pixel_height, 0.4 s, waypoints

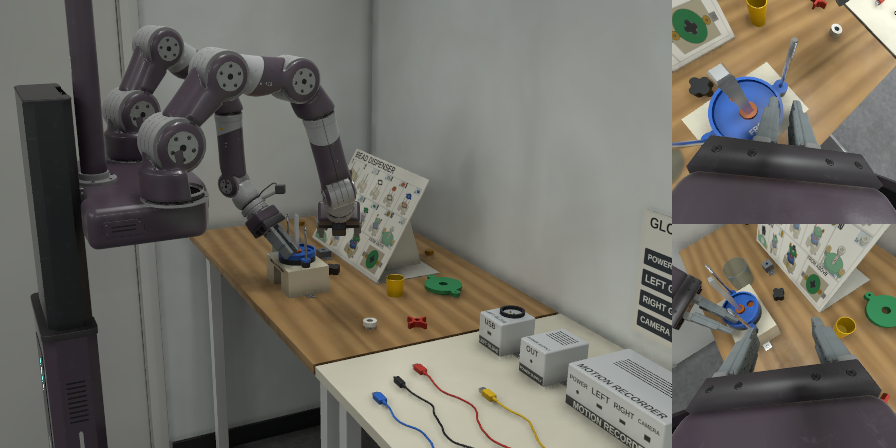R 6 618 1901, 1 65 76, 100 0 -1, 74. L -120 695 1974, 63 71 -30, -42 -2 -91, 18. Base. Camera 803, 0 30 95, 100 0 0

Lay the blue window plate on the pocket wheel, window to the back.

R341232180500504500500 L289246117501500500501 B500500500
